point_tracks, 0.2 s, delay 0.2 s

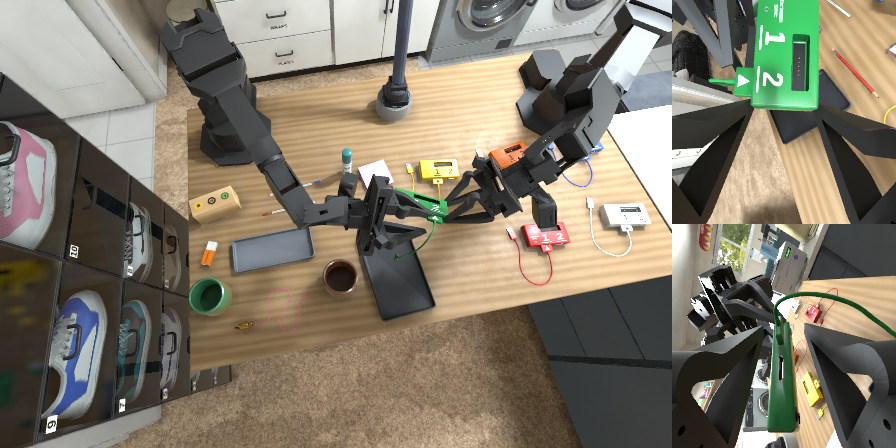R 150 -5 536, 98 3 18, -14 74 65, 37. L 207 -23 562, -69 49 53, 24 -53 81, 54. Camera 748, -3 -37 -93
0: (354.3, 217.7, 0.515)
1: (427.1, 207.4, 0.518)
2: (416.3, 232.1, 0.555)
10: (514.9, 172.1, 0.498)
11: (447.9, 200.6, 0.592)
12: (450.2, 221.2, 0.532)

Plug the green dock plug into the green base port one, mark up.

0: (358.0, 218.1, 0.512)
1: (428.7, 210.5, 0.523)
2: (420.6, 228.2, 0.550)
10: (514.9, 172.0, 0.498)
11: (448.0, 201.1, 0.591)
12: (450.2, 220.5, 0.534)
